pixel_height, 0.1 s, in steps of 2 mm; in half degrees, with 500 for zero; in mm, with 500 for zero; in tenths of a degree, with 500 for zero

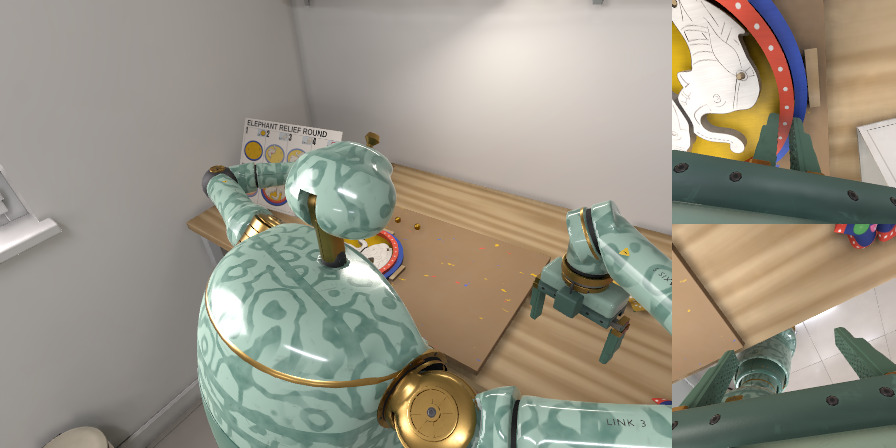R 312 601 463, 0 100 0, 57 0 -82, 110. L -87 750 1010, 1 100 0, -45 0 89, 14. Base. Camera 1597, -8 58 81, 99 13 0

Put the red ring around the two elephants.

R569331498 L339231421497500499486 B500500500
